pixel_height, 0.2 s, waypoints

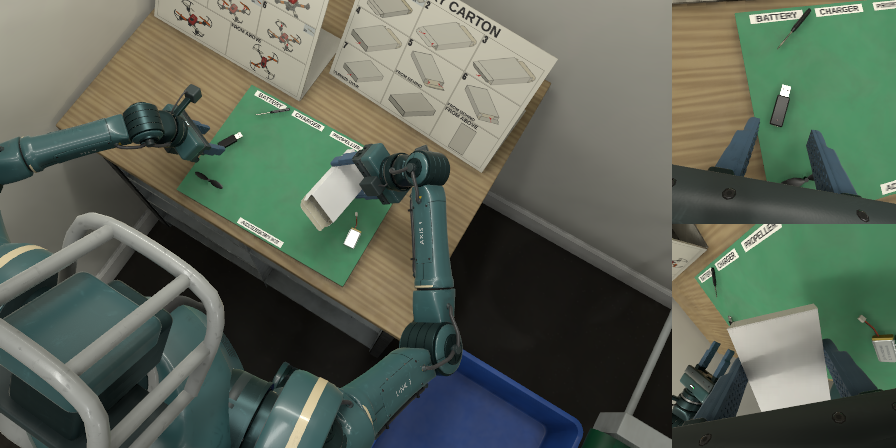R 32 1115 446, -62 75 23, 54 62 -56, 73. L -258 1165 551, 39 88 27, 59 -1 -81, 50. Base. Camera 1242, 1 95 30, 100 -1 0

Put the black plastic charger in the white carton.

R350176118477518496497 L210139074502501501500 B500500500
